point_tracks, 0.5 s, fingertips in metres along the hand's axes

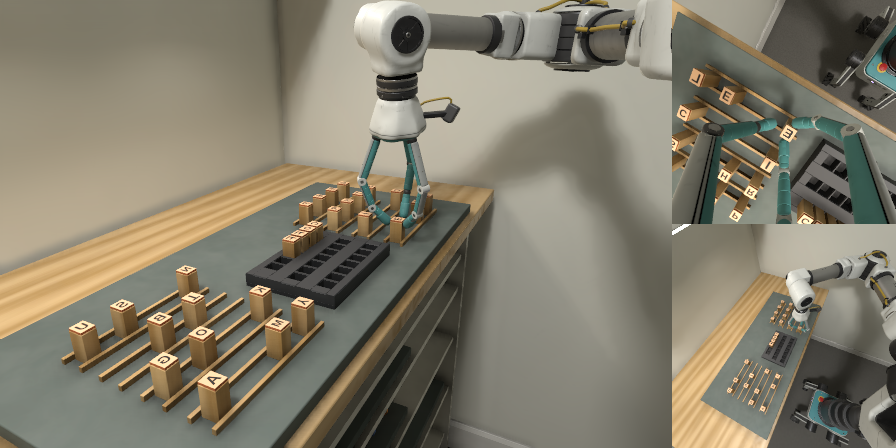R 106 -12 793, 8 87 49, -47 47 -75, 25, tips 0 -18 200, 17 10 200, -17 10 199. Base. Camera 339, -1 -93 -36
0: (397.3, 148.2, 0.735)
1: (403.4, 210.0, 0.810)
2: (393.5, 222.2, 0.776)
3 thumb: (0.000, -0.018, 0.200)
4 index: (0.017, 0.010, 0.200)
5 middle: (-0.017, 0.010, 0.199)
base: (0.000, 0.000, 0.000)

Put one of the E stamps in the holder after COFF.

0: (397.5, 150.5, 0.737)
1: (401.0, 214.9, 0.804)
2: (396.2, 220.9, 0.787)
3 thumb: (0.000, -0.012, 0.198)
4 index: (0.008, 0.005, 0.197)
5 middle: (-0.009, 0.005, 0.197)
